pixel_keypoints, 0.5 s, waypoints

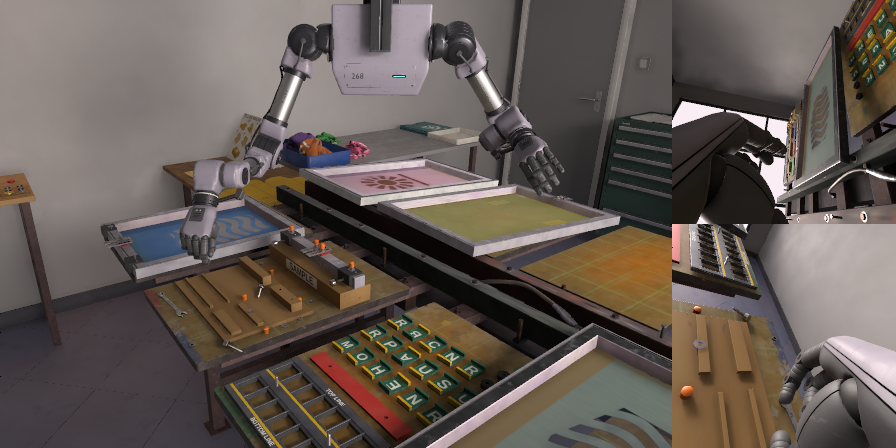R -322 93 1315, 1 93 37, -14 37 -92, 13, tips 15 27 108, 23 65 110, 5 44 74, -11 40 66, -27 37 59. L 509 -86 1273, 49 86 -17, 44 -8 89, 96, tips 15 12 123, 26 -105 124, 5 -106 125, -16 -106 122, -40 -102 103. Base. Camera 668, 0 -93 -36

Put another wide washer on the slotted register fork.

R407519431408585432412594432t500500500i500500500m500500500r500500500l500500500 L680385500709445500705447500 B500500500
